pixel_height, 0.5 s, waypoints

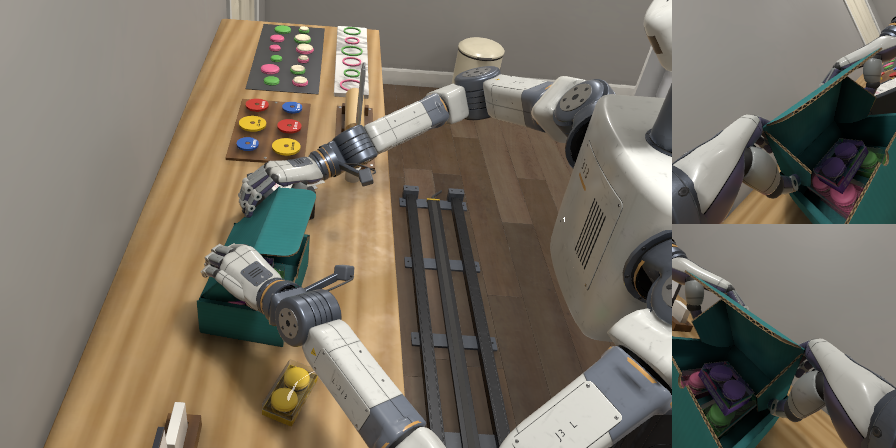R -85 768 981, -50 78 -37, -74 -61 -29, 49, tips 15 15 125, 21 79 125, 4 79 125, -12 78 121, -27 81 110. L -114 766 806, -35 79 51, 60 61 -52, 49, tips 15 -15 125, 21 -79 125, 4 -79 125, -12 -79 121, -28 -81 109. Camera 893, 4 62 78, 100 -7 0

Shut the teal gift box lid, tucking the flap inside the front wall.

R262218117502501508498t501501500i500498500r500500500l500500500 L236281118501500509498t500499499i500504500m500500499r500499500l500501499
